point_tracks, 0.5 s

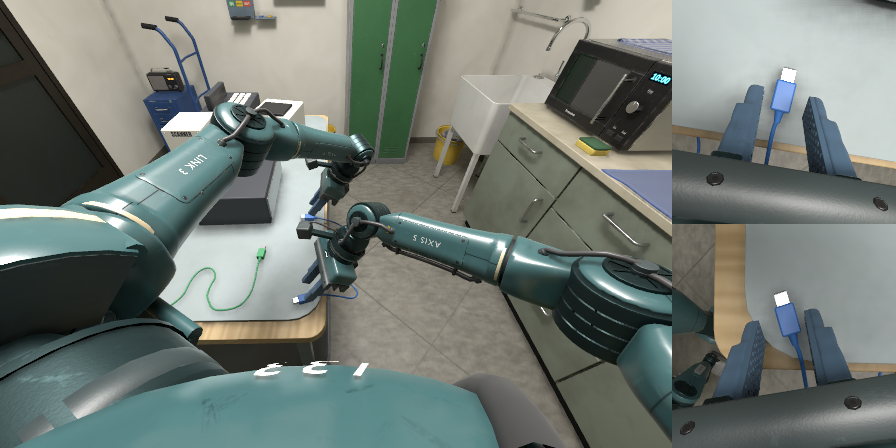R -56 134 542, -54 67 50, -22 -69 69, 32. L -63 -49 726, -55 59 59, 0 -71 71, 32. Base. Head 30 45. Camera 539, 0 -71 -71
0: (339.9, 251.1, 0.481)
1: (310.6, 297.0, 0.524)
2: (307.1, 275.9, 0.560)
10: (336.1, 176.1, 0.656)
11: (313.2, 199.8, 0.745)
12: (312.1, 211.8, 0.708)
base: (0.000, 0.000, 0.000)
head: (0.519, 0.784)

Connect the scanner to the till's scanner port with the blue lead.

0: (336.1, 257.8, 0.507)
1: (308.0, 303.2, 0.543)
2: (302.7, 282.8, 0.578)
10: (334.5, 186.7, 0.677)
11: (311.2, 206.9, 0.766)
12: (309.2, 218.9, 0.730)
